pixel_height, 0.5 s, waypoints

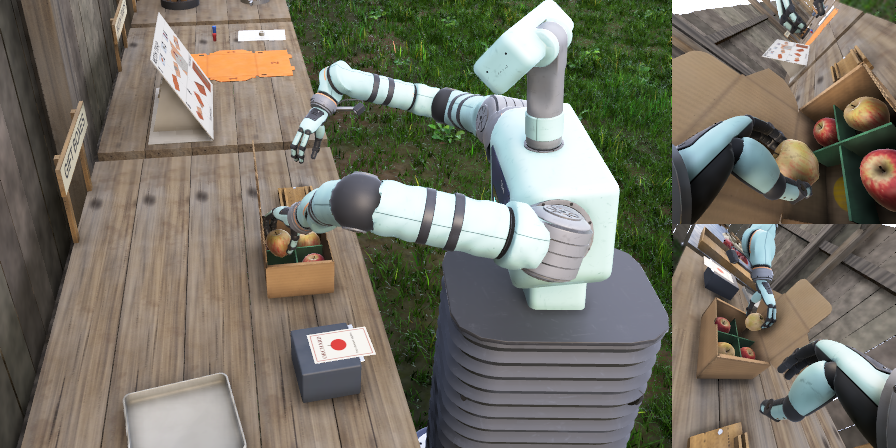R -62 827 1507, -15 97 -21, -57 -26 -78, 40, tips 13 13 104, 17 66 106, 3 66 105. L -113 895 1258, -25 96 14, 63 27 -73, 52, tips 13 -6 105, 18 -71 105, 3 -70 105. Base. Camera 1008, 0 56 83, 100 -1 0

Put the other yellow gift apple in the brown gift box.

R306155181500500500501t500500500i500500500m500500500 L280263048500500500485t501489500i500506500m500504500 B500500500
